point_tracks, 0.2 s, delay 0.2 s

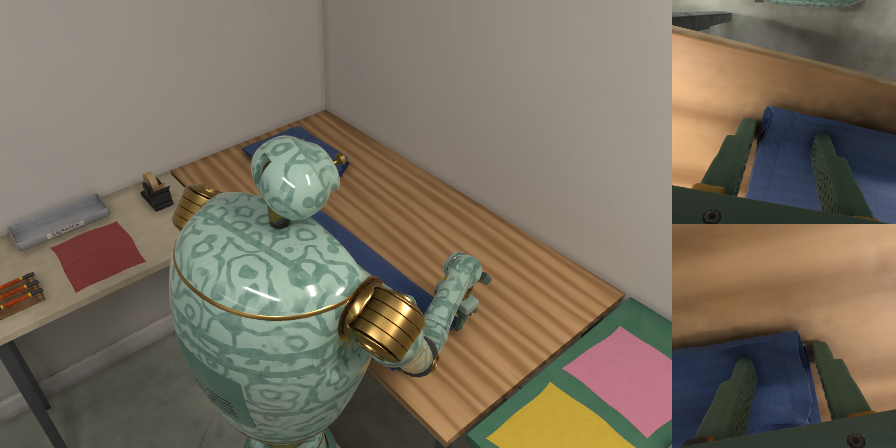R 314 261 1603, 0 72 70, 62 55 -56, 46. L 149 345 1505, 3 70 71, -63 -54 56, 44. Base. Camera 1245, -2 -77 -64
0: (456.7, 290.8, 1.519)
1: (441.6, 311.2, 1.621)
2: (459.2, 326.6, 1.584)
10: (395.1, 331.1, 1.420)
11: (384.7, 349.6, 1.523)
12: (401.9, 366.3, 1.487)
base: (0.000, 0.000, 0.000)

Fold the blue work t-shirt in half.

0: (456.5, 292.4, 1.523)
1: (441.6, 312.6, 1.625)
2: (459.1, 328.0, 1.588)
10: (394.9, 332.3, 1.424)
11: (384.7, 350.8, 1.527)
12: (401.9, 367.5, 1.491)
